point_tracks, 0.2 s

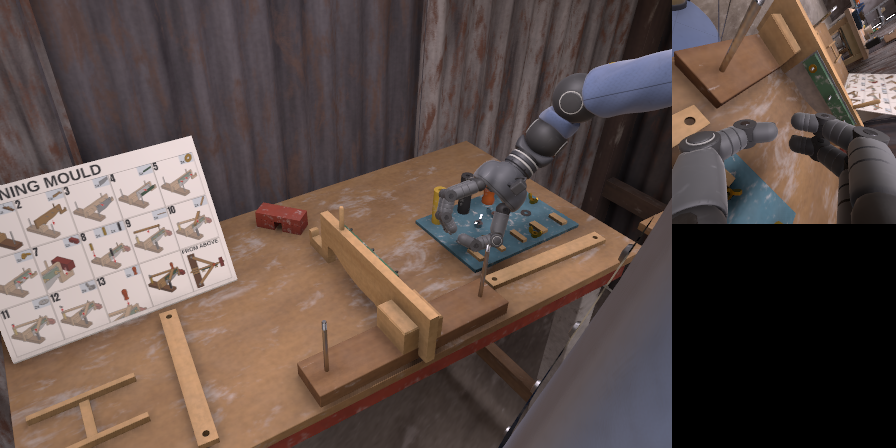R 230 25 1114, -68 73 4, -73 -67 -12, 14, tips 0 -19 158, 15 17 160, -15 17 160. Base. Camera 1593, -3 -81 -59
0: (494.5, 190.6, 1.109)
1: (458.3, 241.3, 1.116)
2: (446.1, 229.8, 1.112)
3: (0.000, -0.019, 0.158)
4: (0.015, 0.017, 0.160)
5: (-0.015, 0.017, 0.160)
base: (0.000, 0.000, 0.000)

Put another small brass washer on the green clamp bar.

0: (498.4, 180.0, 1.109)
1: (468.2, 234.4, 1.127)
2: (454.2, 224.4, 1.132)
3: (0.000, -0.020, 0.159)
4: (0.015, 0.018, 0.160)
base: (0.000, 0.000, 0.001)
